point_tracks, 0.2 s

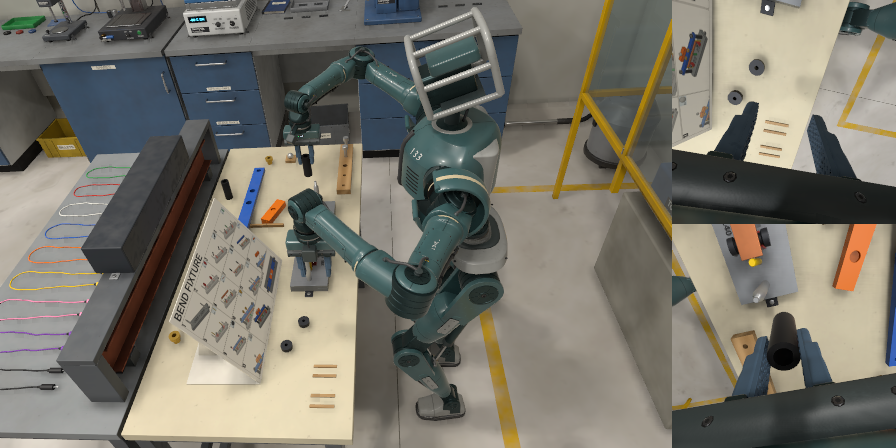R -97 -208 1587, 9 74 67, -99 2 10, 27. L -49 115 1196, 8 74 67, 99 -2 -10, 51. Base. Camera 1099, -9 -74 -67
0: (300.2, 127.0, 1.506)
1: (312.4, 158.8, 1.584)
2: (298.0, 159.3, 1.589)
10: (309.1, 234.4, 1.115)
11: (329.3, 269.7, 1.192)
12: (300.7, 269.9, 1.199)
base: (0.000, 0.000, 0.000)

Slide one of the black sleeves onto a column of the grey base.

0: (305.0, 128.5, 1.477)
1: (313.0, 161.0, 1.556)
2: (306.8, 161.2, 1.558)
10: (309.1, 234.2, 1.115)
11: (329.2, 269.6, 1.192)
12: (300.7, 269.7, 1.199)
